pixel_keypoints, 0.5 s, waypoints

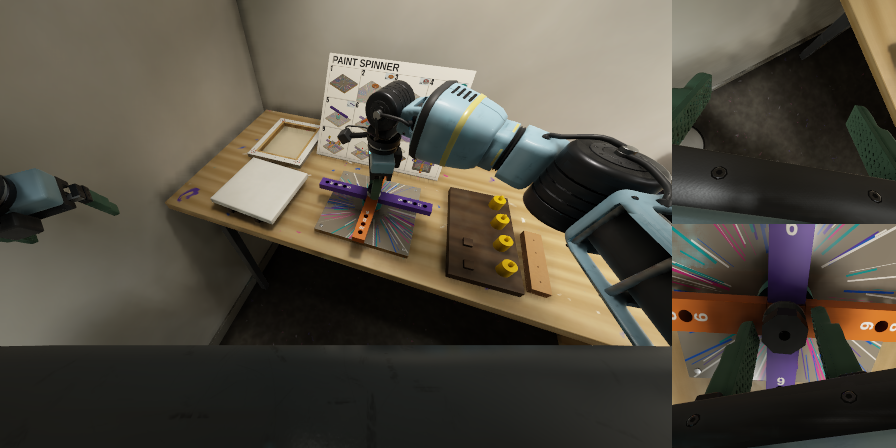R 99 -95 591, -1 60 80, 5 -80 60, 44. L -461 -4 395, -22 24 95, 86 -41 30, 110. Base. Head 0 53. Camera 505, 0 -60 -80

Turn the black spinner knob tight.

R546385499549451516526439482 B500500500
